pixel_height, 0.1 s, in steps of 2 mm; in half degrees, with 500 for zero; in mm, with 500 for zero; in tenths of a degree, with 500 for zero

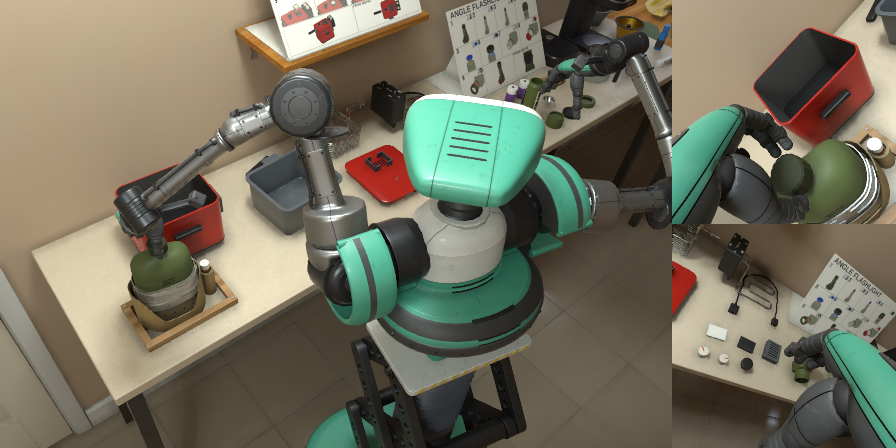R 567 803 1206, 0 100 0, -41 0 91, 96, tips 15 -12 123, 21 106 124, 4 106 125, -13 107 122, -28 104 102. L -333 896 805, 0 100 1, 39 1 -92, 48, tips 15 -15 124, 24 -78 125, 6 -78 126, -10 -40 65, -22 -39 59. Base. Camera 1985, 2 72 70, 100 -3 0

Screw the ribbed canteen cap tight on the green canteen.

R560100591 L155241545500448500501t500500500m500500500r500500500l500500500 B500500500
